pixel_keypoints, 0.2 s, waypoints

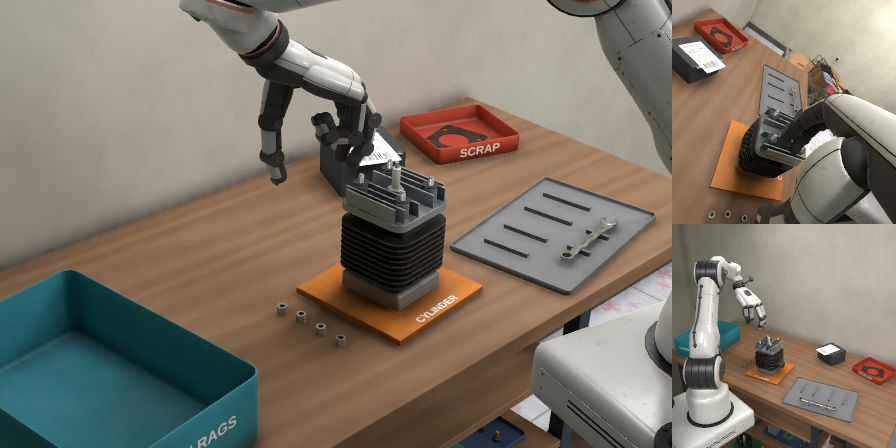R -31 -84 1492, -1 87 49, 85 -25 46, 84, tips 22 15 177, 34 119 178, 9 123 178, -14 57 94, -30 55 85. Base. Camera 904, 2 -87 -49

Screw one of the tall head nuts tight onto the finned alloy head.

R453307507424441511481421503t500509500i500487500m500488500r500500500l501500499 B500500500
